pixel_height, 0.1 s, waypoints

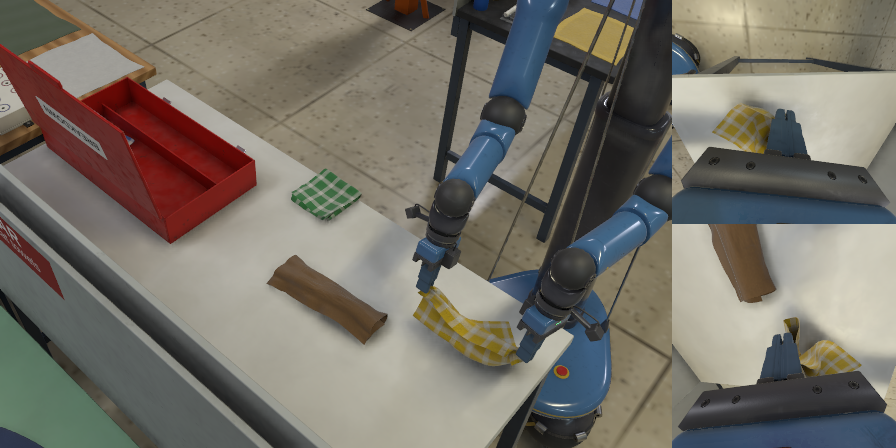R 219 1170 949, -16 97 -18, 65 25 72, 2. L 403 1169 780, -19 97 -15, -75 -25 -61, 2. Base. Camera 1305, 2 72 69, 100 -3 0

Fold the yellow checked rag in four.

R423288120500500500498 L523356121500500500499 B500500500
